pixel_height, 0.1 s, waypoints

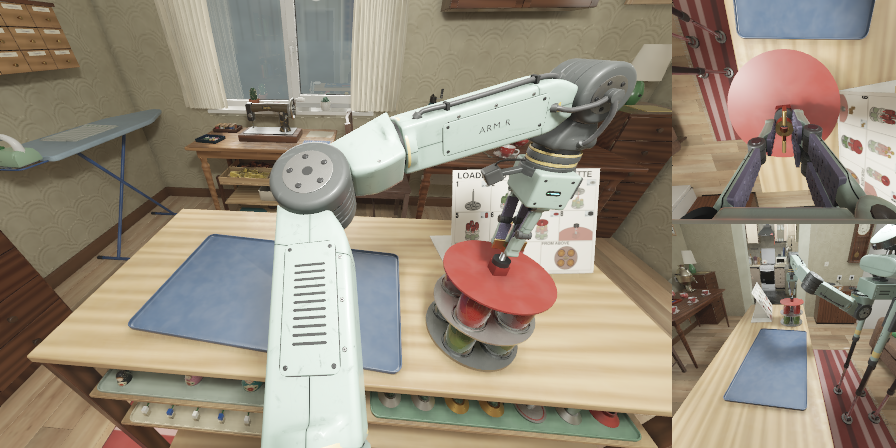R 313 299 374, 0 100 0, 17 0 99, 19. Base. Camera 565, 0 57 82, 100 0 0

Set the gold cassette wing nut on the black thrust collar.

R508245259500501500481 B500500500
